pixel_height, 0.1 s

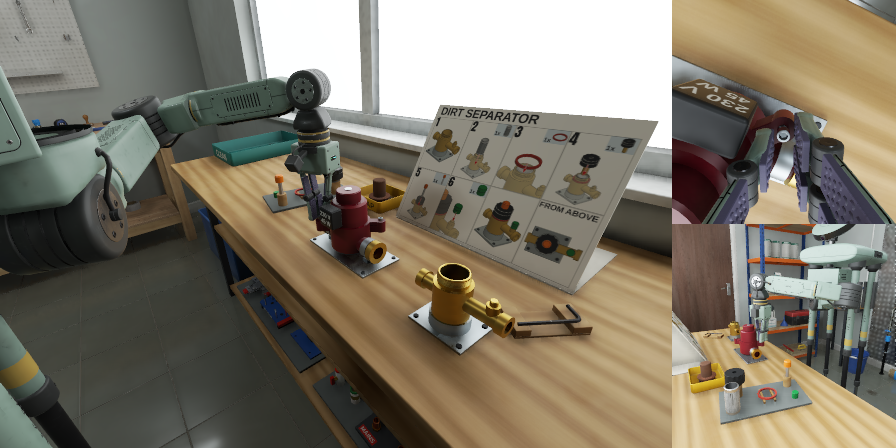R -53 295 656, 0 100 0, -85 0 52, 15. Base. Camera 390, -3 45 89, 100 7 0

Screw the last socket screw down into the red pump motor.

R319209095500437500500 B500500500
